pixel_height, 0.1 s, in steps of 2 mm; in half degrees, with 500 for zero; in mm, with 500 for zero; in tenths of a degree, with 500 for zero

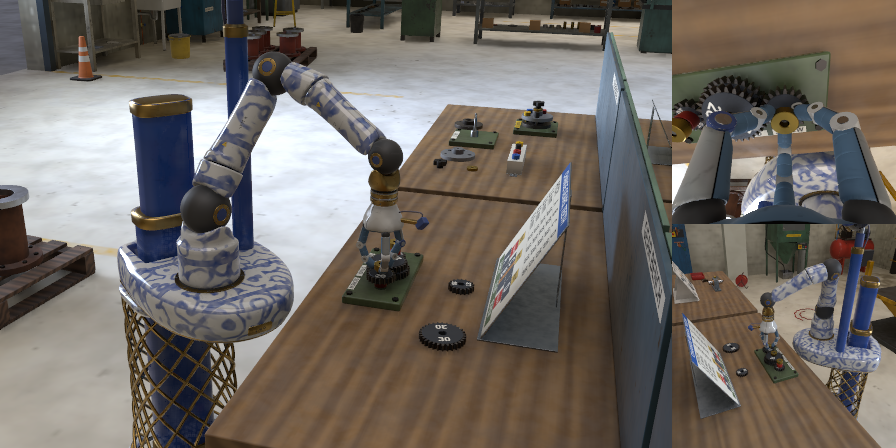R 109 712 1549, 0 100 1, -82 0 -58, 25, tips 0 -20 145, 18 11 146, -18 11 146. Base. Camera 1648, 0 37 93, 100 -1 0

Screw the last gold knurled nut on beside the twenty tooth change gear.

R381263468500558500486t500501499i497499499m502498499 B500500500
